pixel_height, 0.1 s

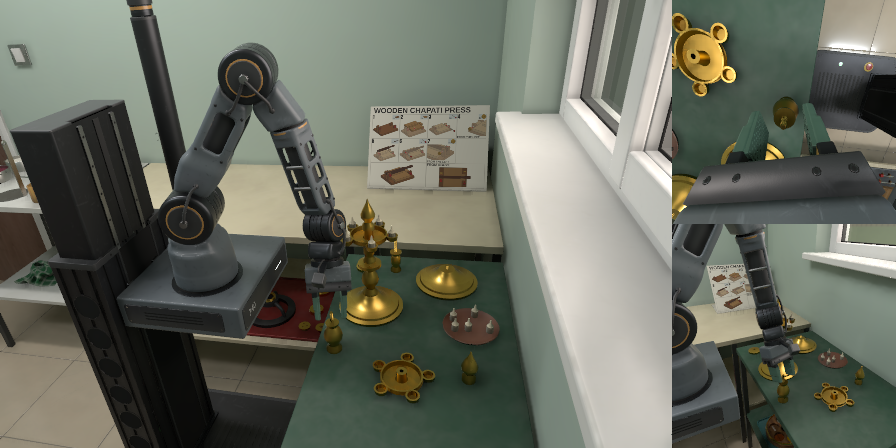R -54 650 823, 1 93 -36, -100 -1 -5, 45. Base. Camera 757, -3 47 88, 100 6 0

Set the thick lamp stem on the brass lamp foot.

R330320086498509499500
